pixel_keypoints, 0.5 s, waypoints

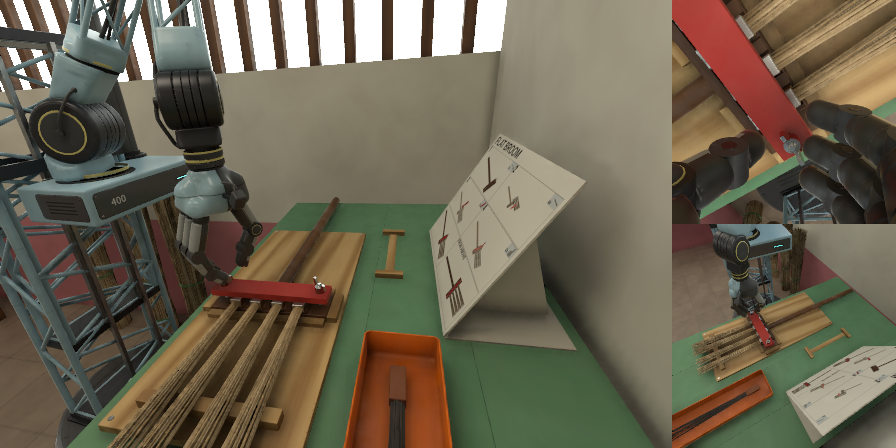R -199 68 596, 6 92 39, -75 30 -59, 29, tips 0 -27 176, 30 25 178, 0 25 178, -30 25 178. Base. Camera 377, -6 -92 -39

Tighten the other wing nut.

R368462508396545511368561503t500500500i500500500m500500500r500500500 B500500500
